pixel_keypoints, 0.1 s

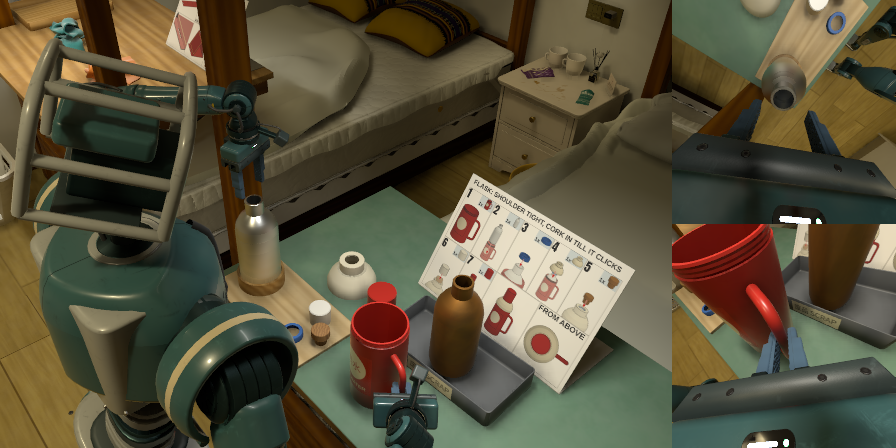R 124 313 1279, 4 -15 99, 100 2 -4, 12. L -188 -86 1476, 1 77 63, -51 55 -66, 61. Base. Camera 1156, 0 -78 -63

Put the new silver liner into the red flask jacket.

R568785501559744500570745501 L412390514406472514427444513 B500500500
